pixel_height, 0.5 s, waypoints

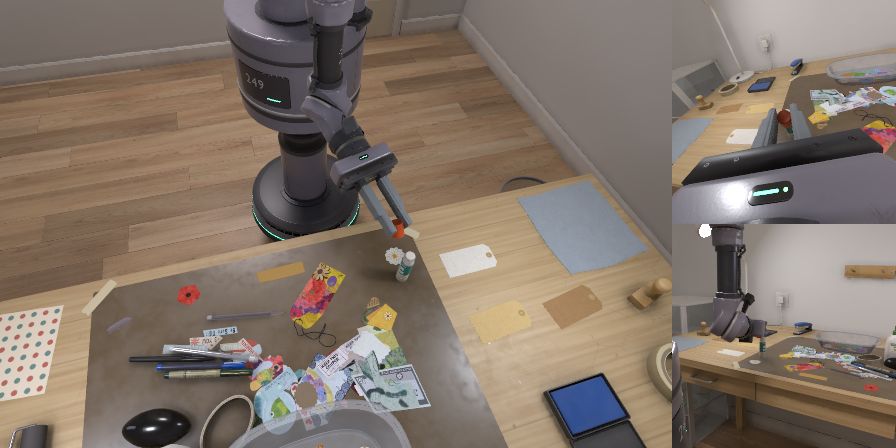R 126 549 367, 49 28 -83, -86 0 -51, 22. Camera 668, 3 83 55, 100 -4 0

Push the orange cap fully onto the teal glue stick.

R405239110500500500478
